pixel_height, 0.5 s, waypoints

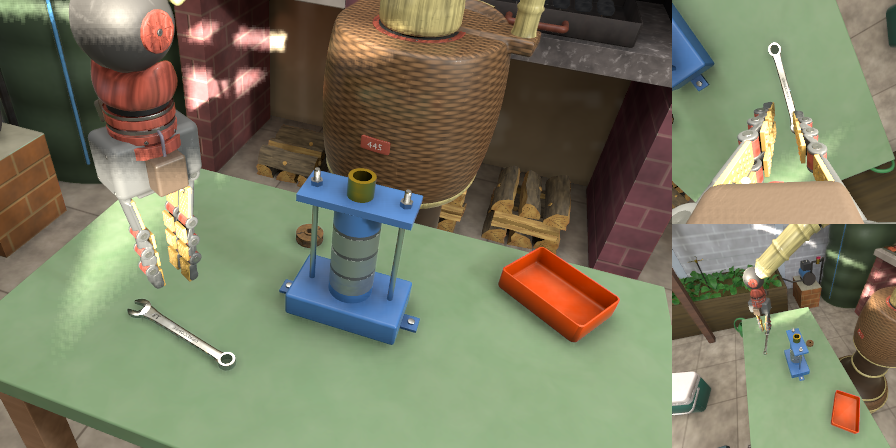R -165 440 471, 1 100 1, -73 1 -69, 22. Camera 547, 4 62 79, 100 -6 0

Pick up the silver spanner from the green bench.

R165301049499472501500
